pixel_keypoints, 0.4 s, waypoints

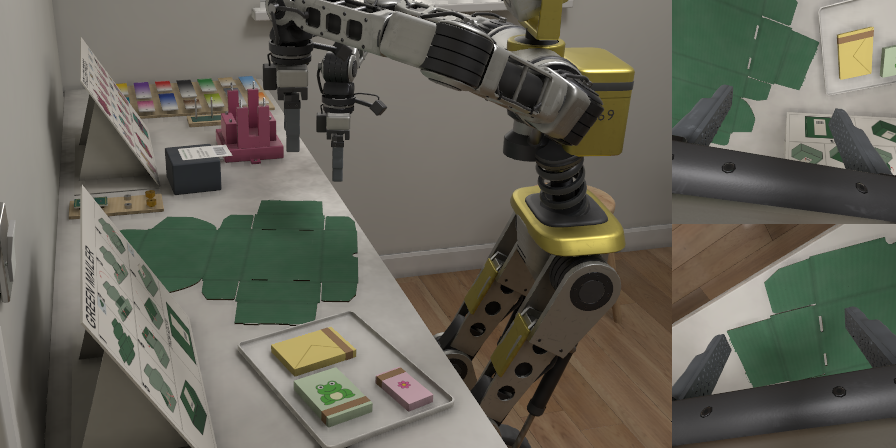R 3 -119 1845, -1 94 34, -1 34 -94, 110. L -72 -148 1441, -2 90 43, 9 43 -90, 93. Base. Camera 792, 1 -91 -42

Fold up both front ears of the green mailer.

R502330500 L476344528475457547475432514 B500500500
